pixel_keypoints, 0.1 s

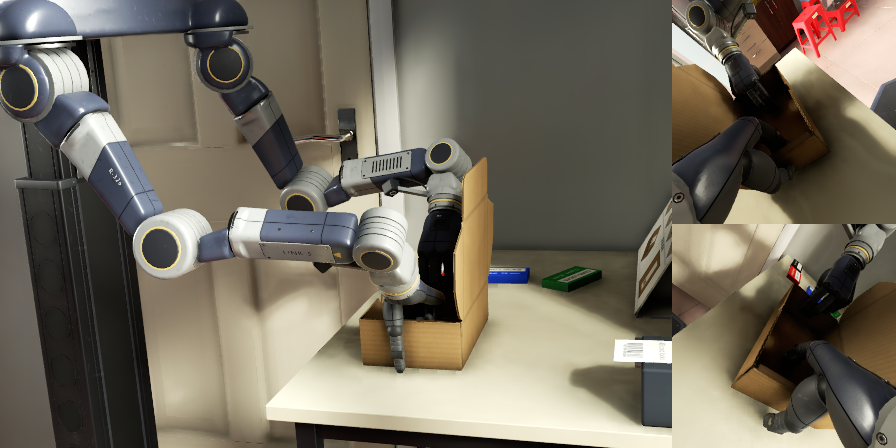R 110 192 1356, 10 97 24, 38 -26 89, 73, tips 15 3 124, 24 91 125, 7 91 125, -10 40 67, -23 38 60. L 169 118 1536, 8 97 22, 28 -23 93, 7, tips 15 -37 123, 23 -58 124, 6 -59 124, -10 -43 57, -22 -41 52. Base. Camera 498, -7 -97 -21

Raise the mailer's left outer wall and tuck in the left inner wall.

R565589502560720502578688499t501500500i500500499m499499502r500500500l500499501 L594504500599604498596609502t501498500i500502500m499504498r500500499l500500500 B500500500
